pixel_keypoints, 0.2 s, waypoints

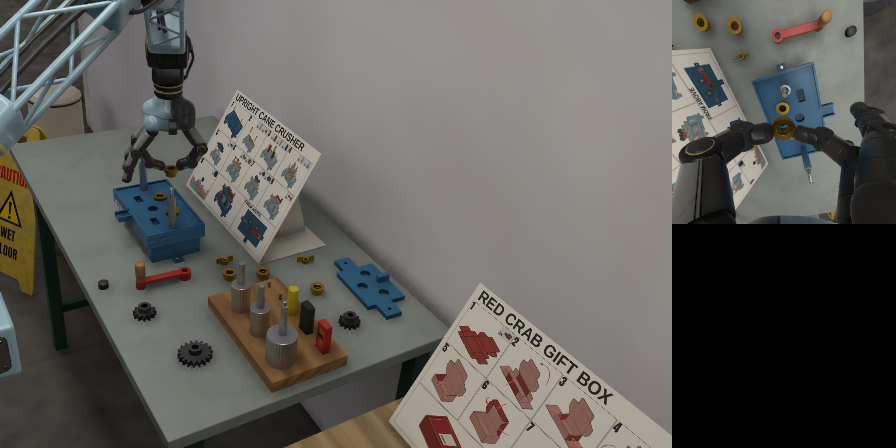R -376 -128 1614, -10 85 51, -97 4 -24, 23, tips 0 -25 158, 30 95 176, 0 21 160, -30 95 176. Base. Camera 973, 10 -85 -52

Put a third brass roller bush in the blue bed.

R321358524328427524316429523t500509495i500500500m500487494r500501499 B500500500
